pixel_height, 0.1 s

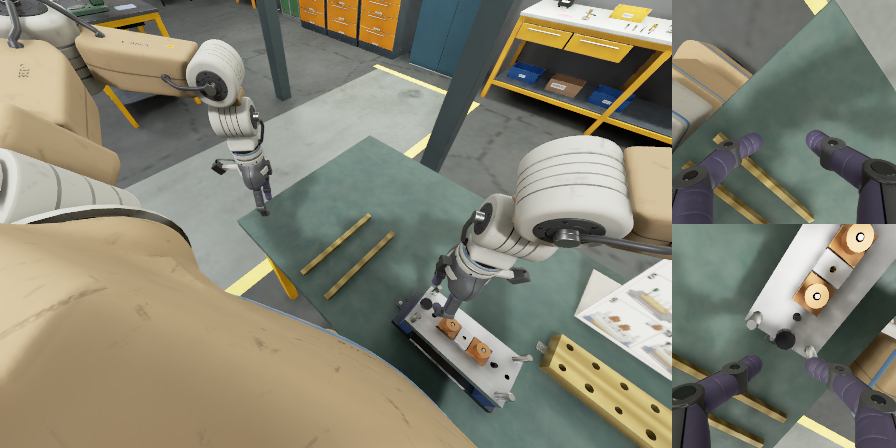R 204 454 147, -1 100 0, -23 0 -97, 35, tips 0 -26 146, 0 26 146. L -182 462 388, 0 100 -1, -9 1 100, 36, tips 0 27 146, 0 -26 147. Base. Head 35 55. Camera 633, 0 82 57, 100 0 0

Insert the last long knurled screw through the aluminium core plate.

R436292179500500500499t500500500i500500500 L266202171500500500501t500500500i500500500 B500498500
